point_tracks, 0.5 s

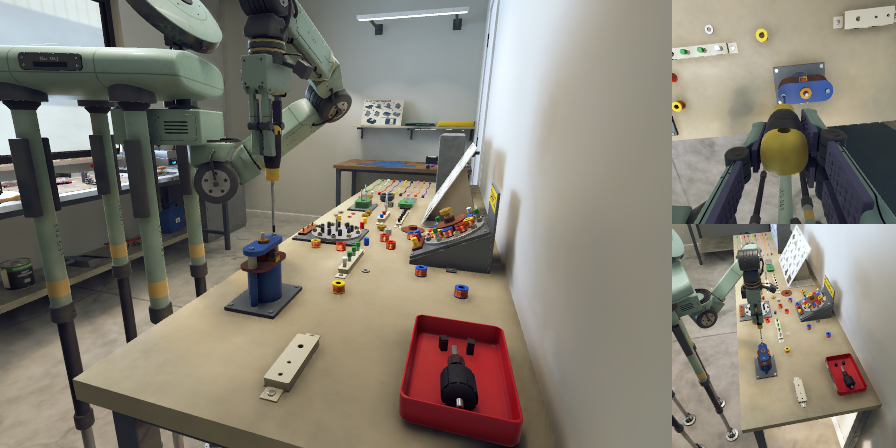R -121 -146 677, -1 97 26, -41 23 -88, 31. Base. Camera 331, 1 -96 -26
0: (266.8, 74.0, 0.645)
1: (276.9, 143.2, 0.699)
2: (261.3, 144.4, 0.654)
base: (0.000, 0.000, 0.000)

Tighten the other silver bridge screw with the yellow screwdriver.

0: (267.1, 78.4, 0.647)
1: (267.2, 147.1, 0.697)
2: (272.1, 148.5, 0.660)
